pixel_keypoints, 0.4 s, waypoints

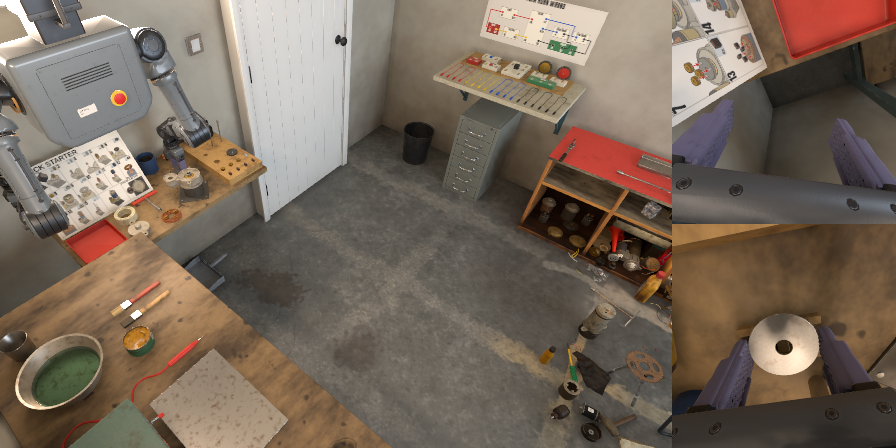R -758 -276 1985, 0 70 72, 76 46 -45, 65. L -1115 -42 1515, -1 70 72, 34 68 -65, 94. Base. Camera 1266, 1 -70 -72

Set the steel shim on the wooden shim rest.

R337384501338409503350421500 L182445500198497500202467500 B500500500
